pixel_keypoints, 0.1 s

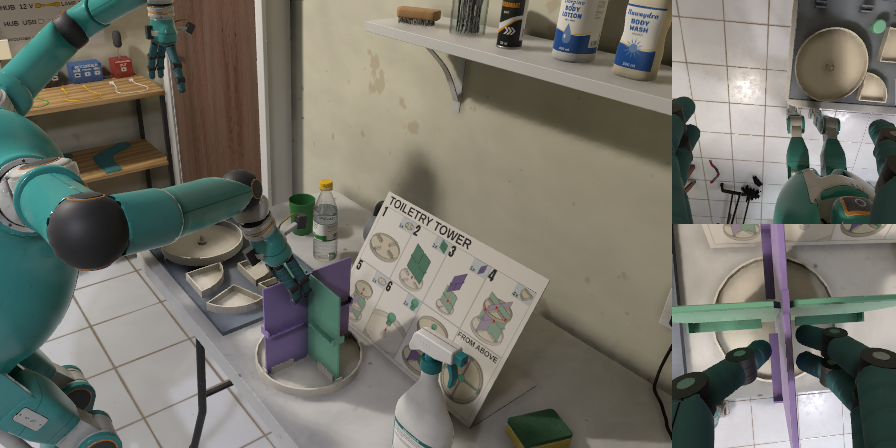R -80 122 1118, 33 75 57, 57 32 -76, 18, tips 0 -18 146, 12 17 147, -12 17 147. L -416 -358 1484, -3 88 48, 61 39 -68, 126, tips 0 75 145, 12 -74 147, -12 -74 147. Base. Camera 1571, 2 -88 -48

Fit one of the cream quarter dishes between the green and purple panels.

R431514492449577497464593488t500494500i500507500m500507500 L327209500
